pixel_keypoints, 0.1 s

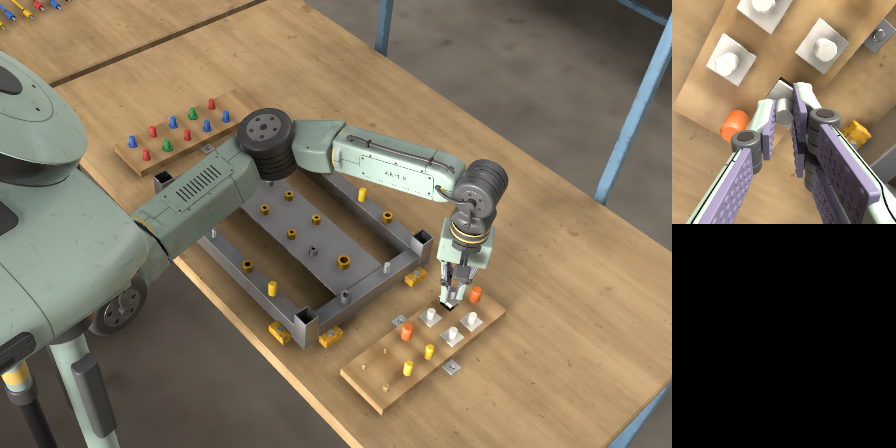R 206 113 1398, -6 68 73, -97 -20 11, 12. Base. Camera 1146, 6 -68 -73

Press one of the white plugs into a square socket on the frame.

R626492490619564491608561491 B500500500
